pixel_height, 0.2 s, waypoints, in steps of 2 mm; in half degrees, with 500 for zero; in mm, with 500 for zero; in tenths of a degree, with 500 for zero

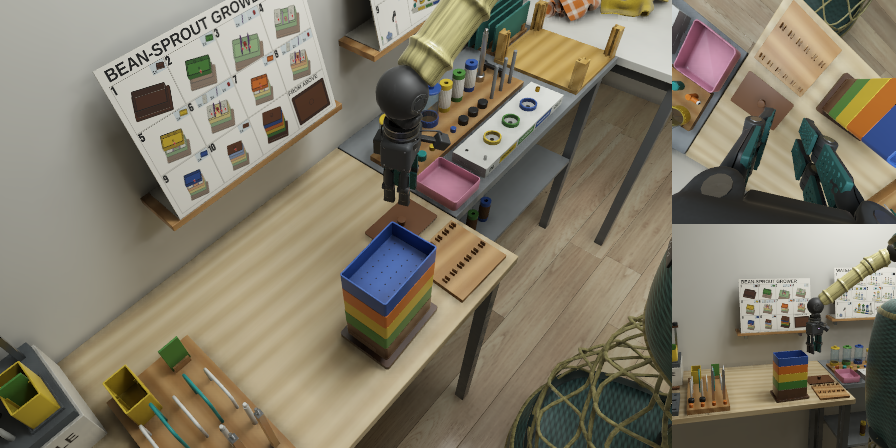R 64 766 713, 0 100 2, -38 2 -92, 34. Base. Camera 1767, -6 77 63, 100 8 0

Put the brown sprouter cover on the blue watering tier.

R400194478499517501500
